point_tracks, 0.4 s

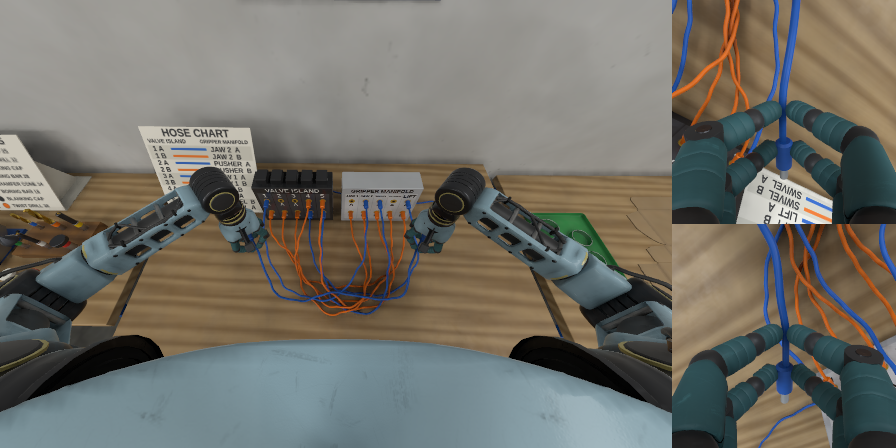R 231 50 607, 1 50 87, -84 -47 28, 2, tips 19 -8 130, 19 10 130, -19 13 131, -19 -12 131. L -226 48 608, 0 50 87, -84 46 -27, 2, tips 19 9 130, 19 -9 130, -19 -12 131, -19 12 130. Base. Head 0 60. Camera 1575, 0 -51 -86
0: (437.4, 218.5, 0.503)
1: (424.0, 243.5, 0.604)
2: (416.3, 239.5, 0.610)
3: (0.019, -0.008, 0.130)
4: (0.019, 0.010, 0.130)
5: (-0.019, 0.013, 0.131)
6: (-0.019, -0.012, 0.131)
10: (234.6, 217.7, 0.504)
11: (247.8, 242.7, 0.605)
12: (255.4, 238.8, 0.611)
13: (0.019, 0.009, 0.130)
14: (0.019, -0.009, 0.130)
15: (-0.019, -0.012, 0.131)
16: (-0.019, 0.012, 0.130)
base: (0.000, 0.000, 0.000)
head: (0.002, 1.039)

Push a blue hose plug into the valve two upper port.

0: (415.5, 212.4, 0.532)
1: (406.1, 235.8, 0.635)
2: (399.0, 234.4, 0.637)
3: (0.019, 0.005, 0.123)
4: (0.019, -0.011, 0.119)
5: (-0.019, -0.011, 0.119)
6: (-0.019, 0.012, 0.119)
10: (256.5, 211.6, 0.533)
11: (265.7, 234.8, 0.637)
12: (272.8, 233.4, 0.639)
13: (0.019, -0.008, 0.121)
14: (0.019, 0.014, 0.116)
15: (-0.019, 0.015, 0.116)
16: (-0.019, -0.014, 0.116)
